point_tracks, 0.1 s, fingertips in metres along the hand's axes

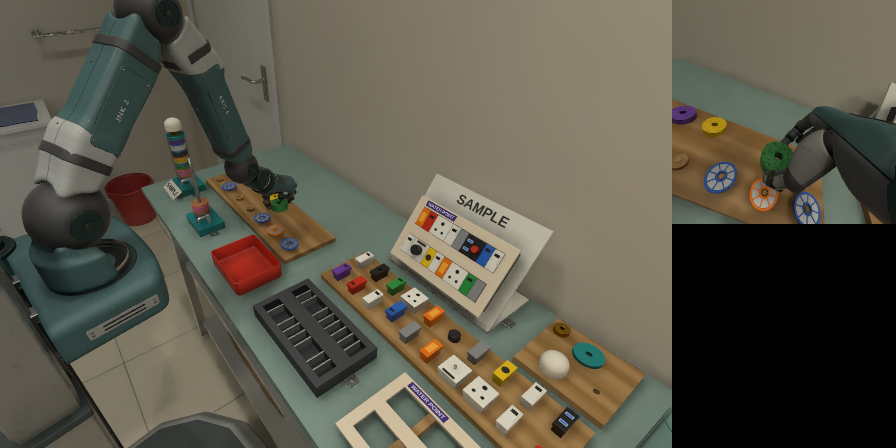R -159 -60 1129, -18 56 81, 87 -30 39, 28, tips 15 17 124, 15 75 125, 6 45 63. Base. Camera 718, -1 -81 -58
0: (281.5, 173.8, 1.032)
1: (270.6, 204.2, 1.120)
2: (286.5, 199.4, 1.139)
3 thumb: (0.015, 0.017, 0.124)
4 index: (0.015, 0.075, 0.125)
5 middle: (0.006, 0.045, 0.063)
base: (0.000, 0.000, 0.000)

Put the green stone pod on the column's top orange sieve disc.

0: (263.9, 160.3, 1.027)
1: (255.3, 191.8, 1.115)
2: (266.1, 188.3, 1.130)
3 thumb: (0.016, 0.024, 0.123)
4 index: (0.016, 0.068, 0.124)
